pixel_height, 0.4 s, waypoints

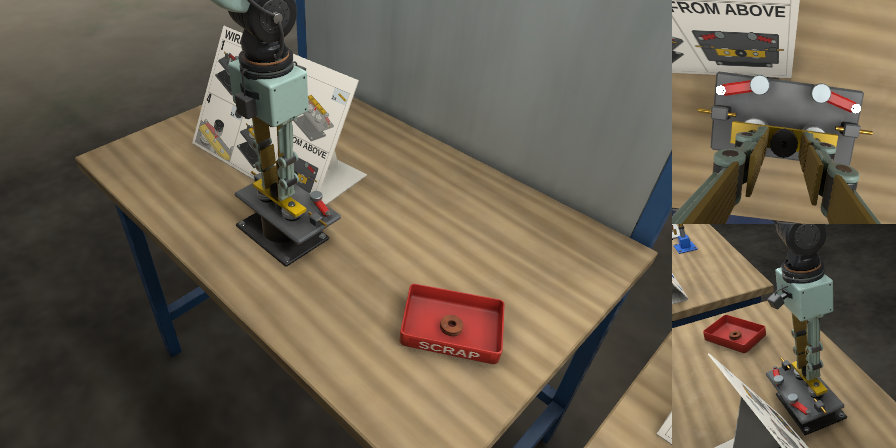R -117 664 866, 0 100 0, 68 0 -73, 39. Camera 802, 0 67 74, 100 0 0

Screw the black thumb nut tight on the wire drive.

R276180137500477500506
